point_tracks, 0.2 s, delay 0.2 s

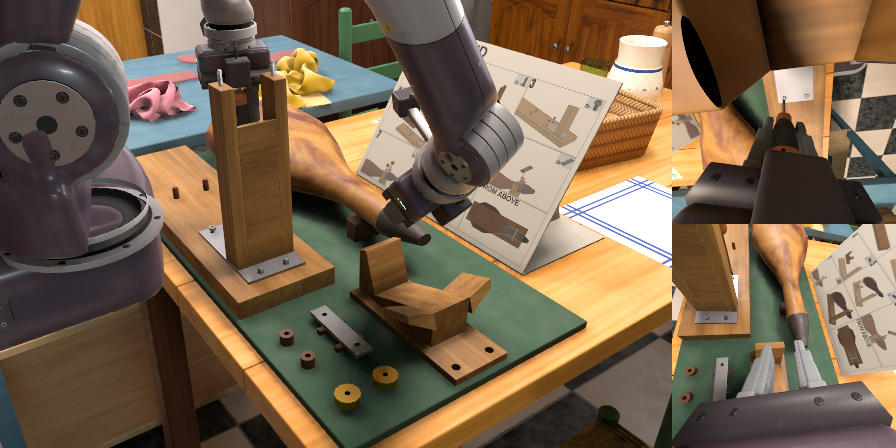R 88 -23 821, -19 23 95, 78 -55 29, 30. L -140 -134 953, 0 87 50, -96 15 -25, 30. Base. Camera 1310, -1 -87 -50
0: (438.6, 175.2, 0.707)
1: (390.4, 215.4, 0.814)
2: (420.6, 193.4, 0.829)
10: (231.0, 46.7, 0.893)
11: (220.5, 131.9, 0.947)
12: (255.0, 128.0, 0.959)
base: (0.000, 0.000, 0.000)

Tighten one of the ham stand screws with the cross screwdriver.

0: (438.6, 175.5, 0.707)
1: (390.4, 215.6, 0.814)
2: (420.6, 193.6, 0.829)
10: (232.3, 46.7, 0.894)
11: (235.7, 132.5, 0.945)
12: (241.7, 127.6, 0.961)
